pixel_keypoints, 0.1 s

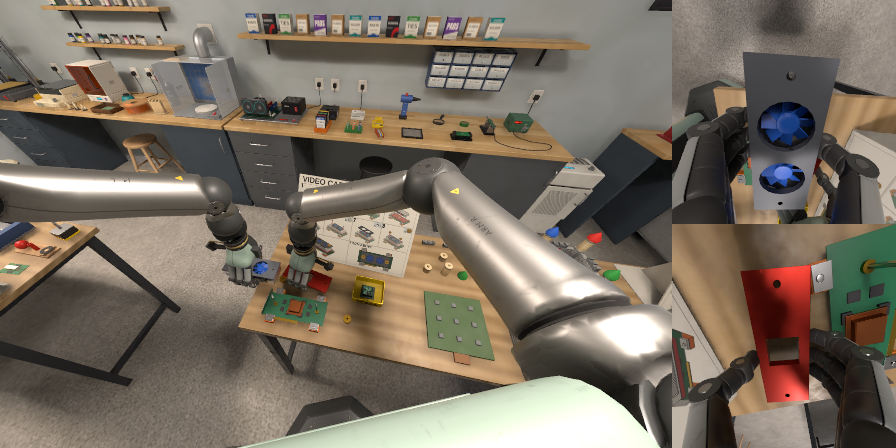R -104 172 754, -8 68 73, -37 66 -66, 53, tips 0 -36 145, 23 35 146, 0 35 146, -23 35 147. L -253 143 685, 0 66 75, 20 -74 65, 50, tips 0 35 144, 23 -33 147, 0 -33 147, -23 -33 147. Base. Head -10 46. Camera 709, 0 -69 -72

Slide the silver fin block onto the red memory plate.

R465535467471558465463579476t500513498i500493499m500493499r500492499 L405534499421557492413580506t500474492i500516496m500515496r500516496 B500500500
